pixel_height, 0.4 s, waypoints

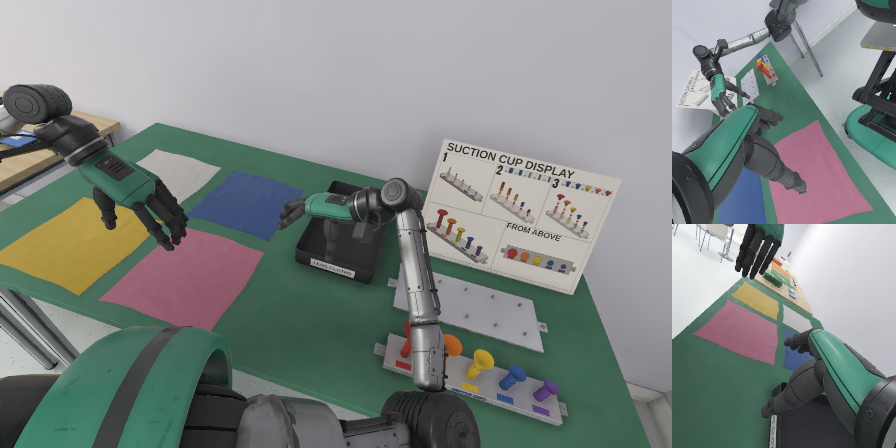R -8 464 462, -30 95 4, -85 -28 45, 96, tips 15 -12 123, 21 104 125, 4 106 125, -12 107 121, -28 104 103. L -287 415 397, 0 100 0, -96 0 27, 96, tips 15 12 123, 21 -106 124, 4 -106 125, -13 -107 122, -28 -104 102. Base. Camera 619, 8 67 74, 99 -11 0

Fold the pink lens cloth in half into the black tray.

R238205177499486495500t500499500i501501500m500500500r500500500l500501500 L139232204500500500500 B500500500
